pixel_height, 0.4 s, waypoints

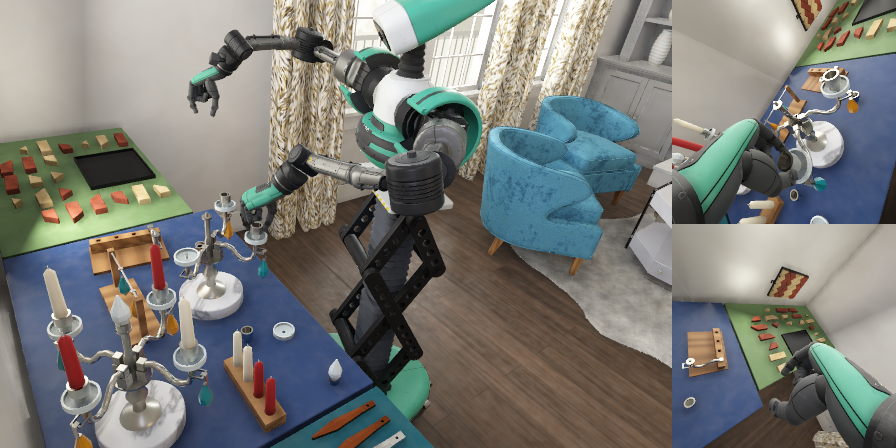R -347 476 1348, -1 100 -5, -96 1 29, 24, tips 15 20 124, 15 74 125, 6 44 74, -10 41 66, -22 40 59. L -140 627 976, -3 100 0, 100 3 5, 13, tips 16 -27 124, 15 -66 126, 7 -44 66, -10 -40 59, -21 -40 53. Base. Camera 891, 5 52 85, 100 -9 0

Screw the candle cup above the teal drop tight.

R203109415500500500499t500500500i500500500m500500499l501500499 L256225264497578501487t501481494i503521493m500499497r500499498l500499499 B500500500
